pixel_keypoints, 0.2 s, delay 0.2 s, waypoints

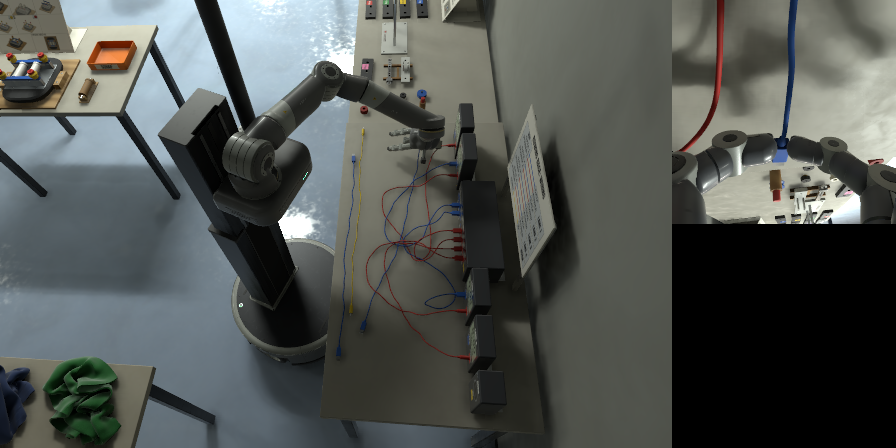R 337 -316 1863, 3 6 100, -99 -14 4, 7, tips 0 -18 158, 30 115 165, 0 13 160, -30 116 165. Base. Camera 1507, -8 -51 -86

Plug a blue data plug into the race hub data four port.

R587365492585378493581377493t500508496i500492505m500488494r500492505 B500500499
